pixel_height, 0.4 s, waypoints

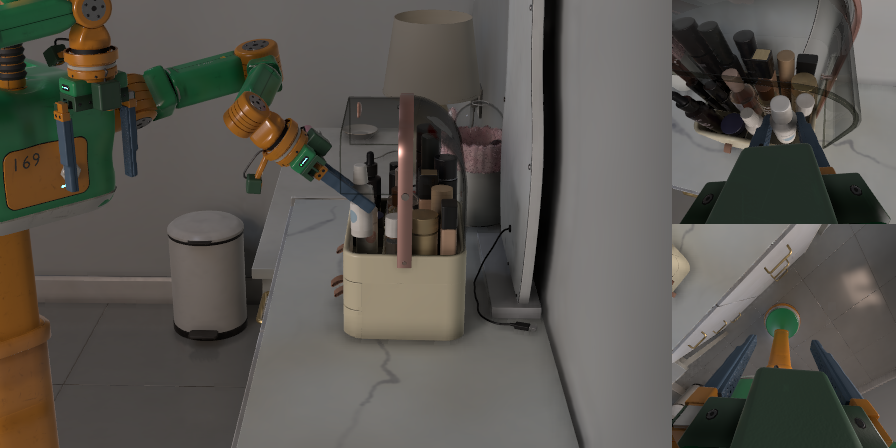R -321 481 1435, 0 100 0, -74 0 -67, 80. L 36 590 1623, 75 64 14, 19 -1 -98, 34. Camera 803, 0 36 93, 100 1 0

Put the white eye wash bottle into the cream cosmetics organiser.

R101174321500500500500 L367212191500499500496
